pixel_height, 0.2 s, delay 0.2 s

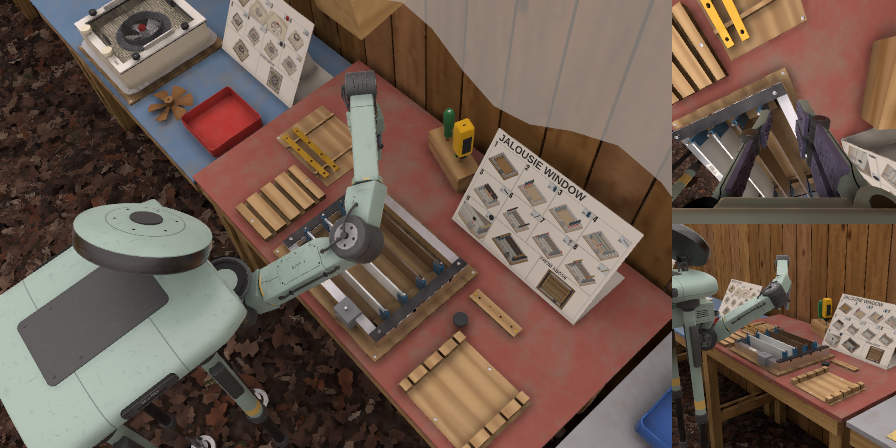R -77 1327 1040, 0 100 0, 97 0 26, 29. Base. Camera 1520, -11 85 52, 99 12 0

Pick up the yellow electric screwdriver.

R390128247499492501532
